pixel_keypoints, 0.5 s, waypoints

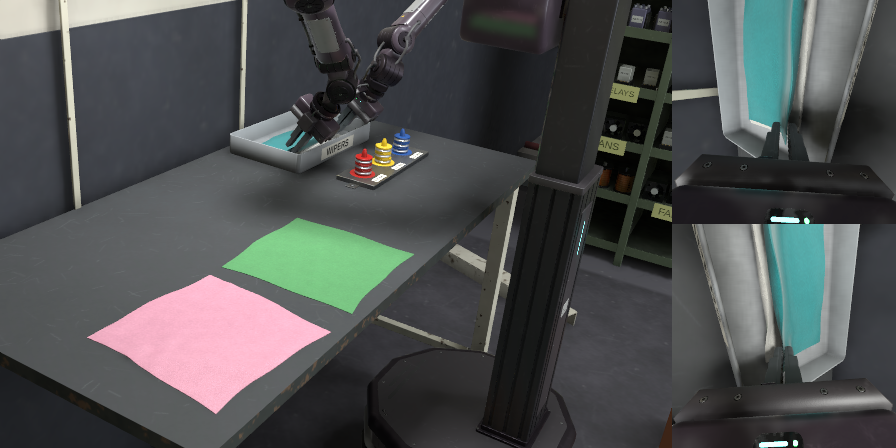R 10 -258 2028, -55 58 60, -65 -75 12, 3. L -101 -189 1861, -55 58 60, 65 75 -13, 11. Base. Camera 671, 8 -90 -43

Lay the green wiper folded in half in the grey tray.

R530303498510359497498340499 L486328498464389497452368498
